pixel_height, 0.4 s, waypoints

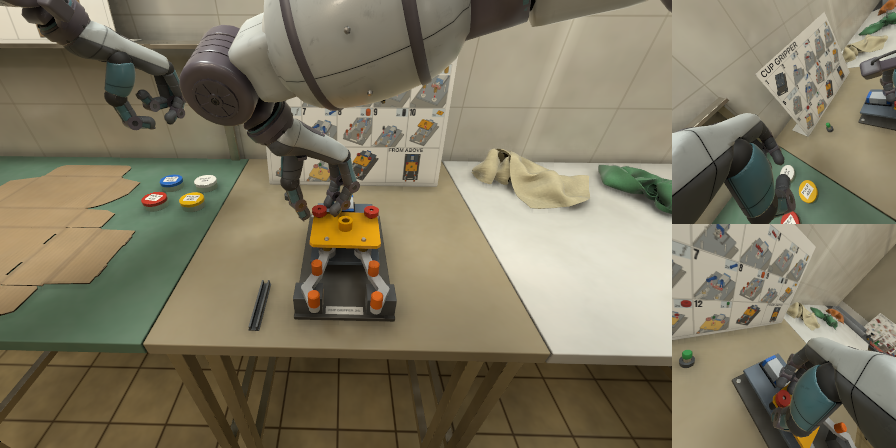R -31 301 457, 0 100 -1, 90 0 44, 32, tips 21 32 153, 34 84 154, 9 84 155. L -321 197 565, 0 100 0, -52 0 -85, 8, tips 24 -38 133, 26 -78 136, 8 -54 93. Base. Camera 391, 0 60 80, 100 0 0

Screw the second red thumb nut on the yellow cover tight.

R319205091501400501501t499500500i500500500m500500500 L160125195500500500499t500500500i500500500m500500500
